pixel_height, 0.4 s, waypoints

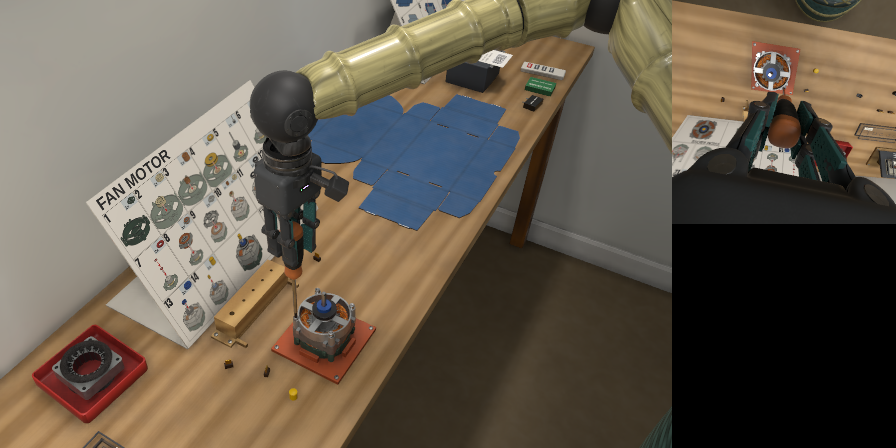R -62 675 696, -1 100 0, -63 -1 -77, 27. Camera 921, 0 68 74, 100 0 0

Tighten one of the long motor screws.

R291243244500594500473
